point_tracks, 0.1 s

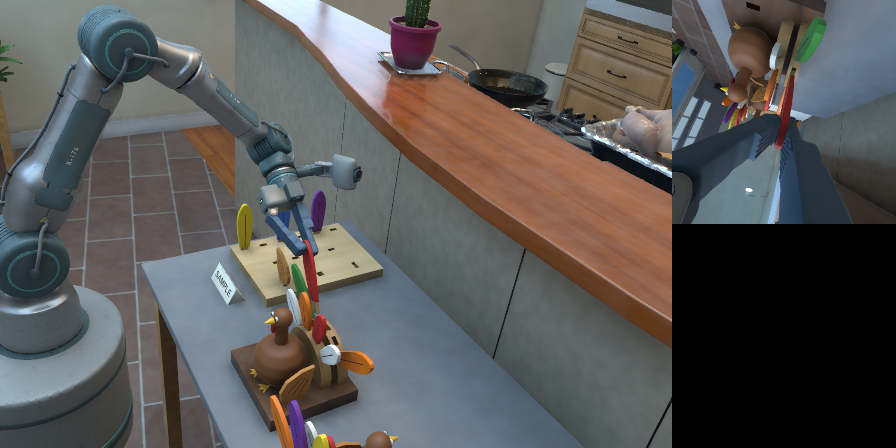R -53 53 1217, 36 88 -31, 87 -20 44, 7. Base. Camera 912, 9 -85 -52
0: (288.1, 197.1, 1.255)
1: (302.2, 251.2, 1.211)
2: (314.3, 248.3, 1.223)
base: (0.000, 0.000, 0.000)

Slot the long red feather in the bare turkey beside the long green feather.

0: (290.4, 200.6, 1.256)
1: (305.5, 254.6, 1.213)
2: (314.8, 252.4, 1.221)
